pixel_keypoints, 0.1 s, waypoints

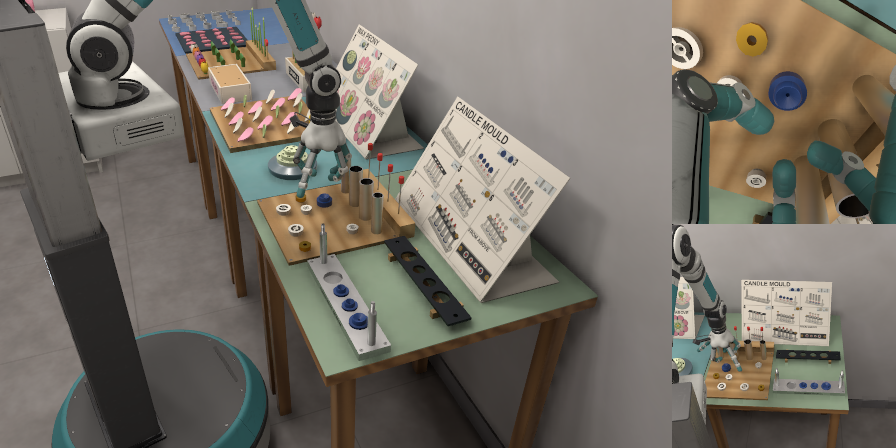R -30 -117 1446, 0 83 56, 99 8 -11, 35, tips 0 -25 132, 111 -36 130, 15 21 133, -15 21 132, -113 -36 129. Camera 799, 0 -83 -56

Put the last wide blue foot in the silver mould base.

R486387522475450522499452520t500499500i502499498m500500500r500500500l500500500
